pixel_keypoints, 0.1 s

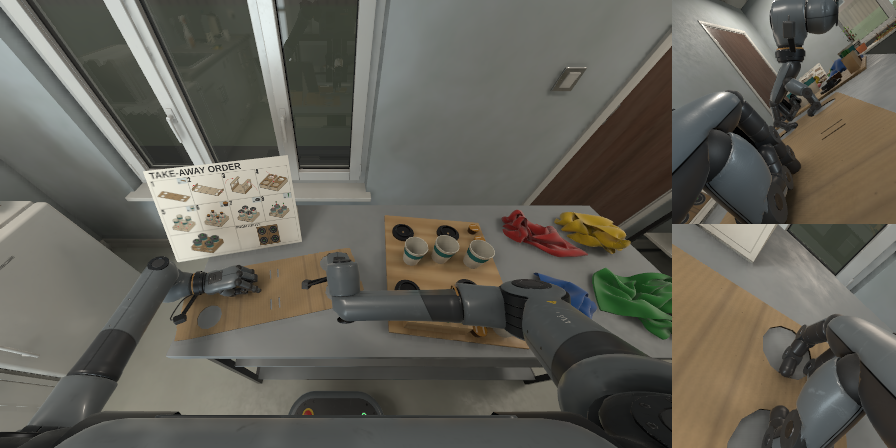R -6 169 723, -1 66 75, -4 -75 66, 17, tips 18 23 108, 26 68 110, 6 45 64, -14 43 56. L -246 197 684, 63 40 67, -74 56 36, 0, tips 23 -44 81, 24 -50 125, 6 -44 75, -13 -40 67. Base. Head 0 49. Camera 654, 0 -66 -75

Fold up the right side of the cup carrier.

R494544492496579500497570486t505516493i499484492m500500500r500500500 L383583511418599510422594510t500500500i500504499m500500500r500500500 B500500500 E500500
